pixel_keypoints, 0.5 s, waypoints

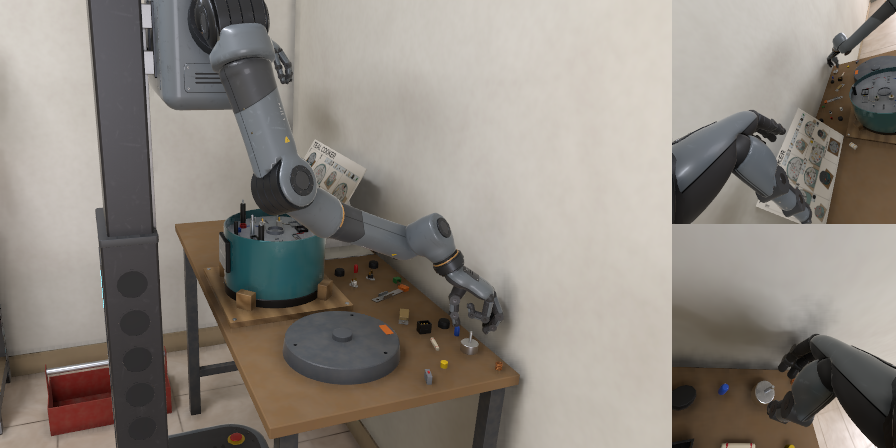R 288 209 1304, -4 94 33, 97 11 -20, 45, tips 17 16 124, 26 77 124, 6 78 124, -13 40 67. L -205 -431 1810, -4 94 32, -95 -14 28, 96, tips 17 13 122, 29 -106 123, 6 -107 125, -18 -107 121. Base. Camera 682, 5 -94 -33

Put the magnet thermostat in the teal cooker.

R638597517615668517649675516t500500500i500500500m500500500r500500500 L430217500 B500500500
